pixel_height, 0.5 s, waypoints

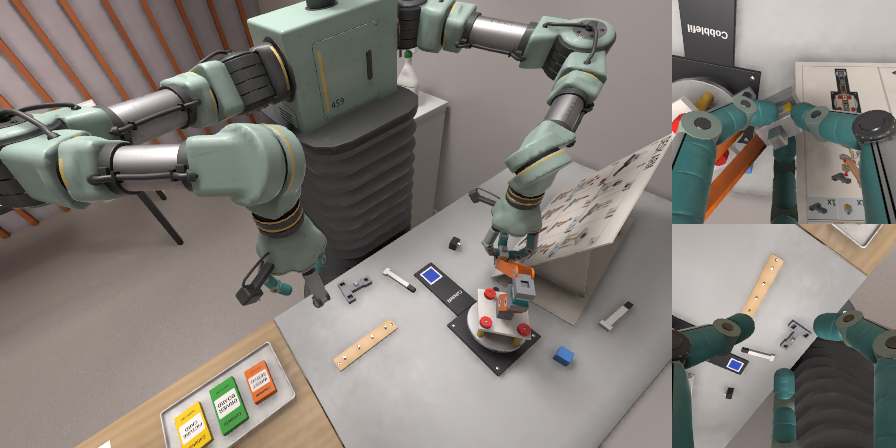R -106 410 261, 0 100 0, -56 0 83, 50, tips 0 -33 146, 29 16 146, -29 17 146. L 297 587 426, 0 100 -3, 27 2 96, 14, tips 0 14 144, 13 -6 144, -14 -8 144. Base. Camera 725, -10 72 69, 99 14 0

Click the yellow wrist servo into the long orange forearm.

R306284315500500500501t500500500i500500500m501499500 L503247146500500500508t500476485i468516475m532517475 B500500500
